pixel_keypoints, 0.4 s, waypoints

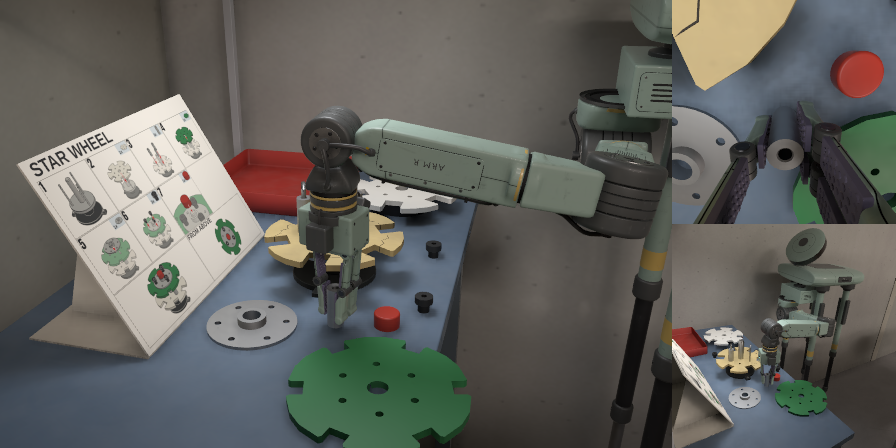R -1 114 960, 1 92 39, 85 19 -48, 21. Base. Camera 1380, -1 -92 -39

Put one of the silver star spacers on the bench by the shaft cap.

R497509503483617506515630500
